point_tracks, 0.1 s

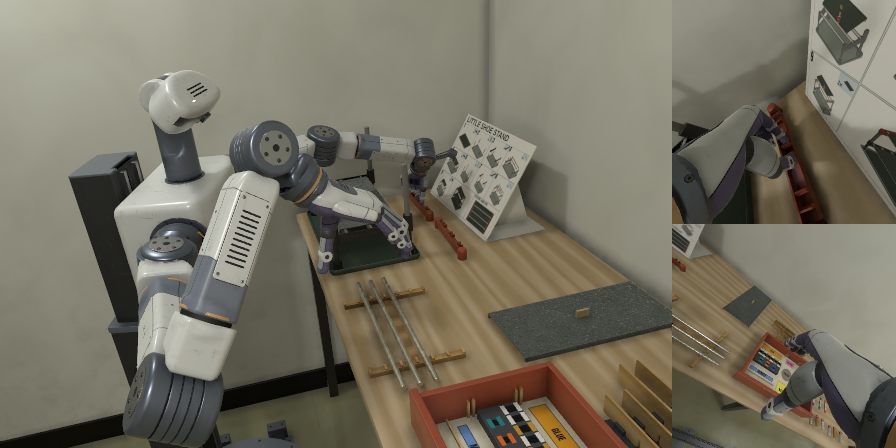R 38 46 810, 17 88 45, 96 -26 15, 96, tips 15 -12 123, 21 106 124, 4 106 125, -13 107 122, -28 104 102. L 282 -86 1854, 12 90 42, 22 39 -89, 9, tips 15 -29 124, 15 -63 125, 6 -43 74, -10 -40 66, -22 -39 59. Base. Camera 1572, -11 -90 -42
0: (347.7, 180.0, 0.756)
1: (322.7, 265.1, 0.801)
2: (397.5, 244.2, 0.818)
3: (0.015, -0.012, 0.123)
4: (0.021, 0.106, 0.124)
5: (0.004, 0.106, 0.125)
6: (-0.013, 0.107, 0.122)
7: (-0.028, 0.104, 0.102)
10: (416.8, 164.0, 1.803)
11: (420.2, 199.1, 1.841)
12: (417.2, 196.1, 1.867)
13: (0.015, -0.029, 0.124)
14: (0.015, -0.063, 0.125)
15: (0.006, -0.043, 0.074)
16: (-0.010, -0.040, 0.066)
17: (-0.022, -0.039, 0.059)
base: (0.000, 0.000, 0.000)

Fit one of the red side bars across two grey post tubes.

0: (347.7, 180.0, 0.756)
1: (322.8, 265.1, 0.801)
2: (397.5, 244.2, 0.818)
10: (416.7, 164.0, 1.803)
11: (419.7, 198.6, 1.845)
12: (417.6, 196.5, 1.863)
13: (0.016, -0.039, 0.122)
14: (0.016, -0.055, 0.122)
15: (0.006, -0.043, 0.071)
16: (-0.010, -0.040, 0.063)
17: (-0.021, -0.039, 0.057)
